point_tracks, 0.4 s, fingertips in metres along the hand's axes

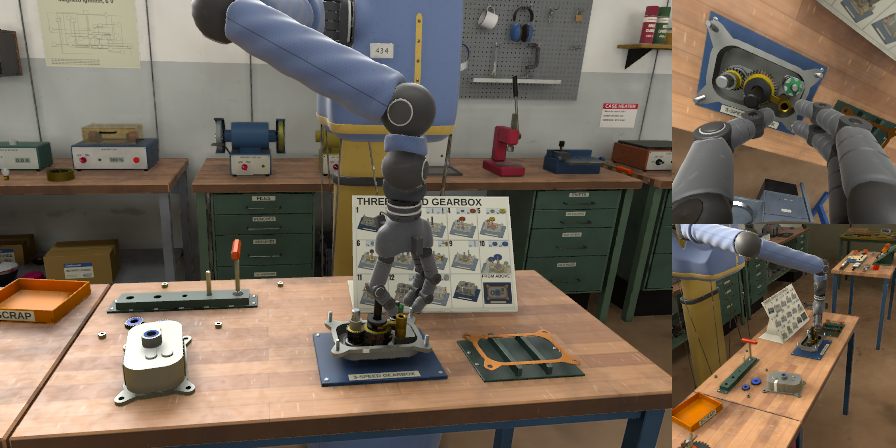R 126 148 949, 4 92 39, 89 -21 40, 24, tips 0 -24 176, 15 23 178, -15 22 178. Base. Camera 552, 2 -95 -31
0: (402.6, 244.3, 0.902)
1: (391.9, 304.9, 0.940)
2: (411.6, 298.5, 0.957)
3 thumb: (0.000, -0.024, 0.176)
4 index: (0.015, 0.023, 0.178)
5 middle: (-0.015, 0.022, 0.178)
base: (0.000, 0.000, 0.000)

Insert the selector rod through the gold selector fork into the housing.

0: (398.7, 236.8, 0.888)
1: (388.6, 298.2, 0.928)
2: (408.2, 292.9, 0.942)
3 thumb: (0.000, -0.022, 0.176)
4 index: (0.015, 0.020, 0.177)
5 middle: (-0.015, 0.021, 0.178)
